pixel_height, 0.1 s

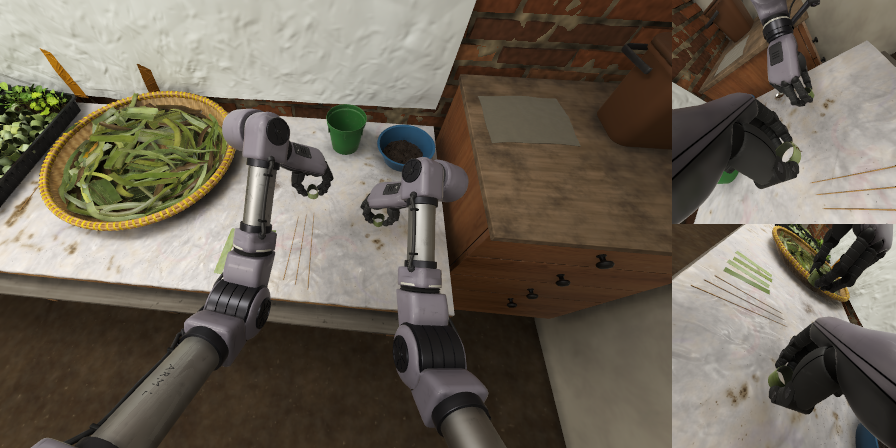R 112 629 372, 0 100 0, -92 0 38, 24, tips 15 26 124, 22 64 125, 5 66 125, -12 41 61, -27 39 55. L -57 550 410, 0 100 0, -97 0 -23, 23, tips 15 -27 124, 22 -65 125, 5 -65 125, -12 -41 59, -27 -38 54. Base. Head 11 60. Camera 711, 0 87 50, 100 0 0

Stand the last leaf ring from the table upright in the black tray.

R392213122500509500485t501505499i500497500m500499499r500500500l500500500 L312190161500500500486t501495499i500503499m500502499r500500500l500500500
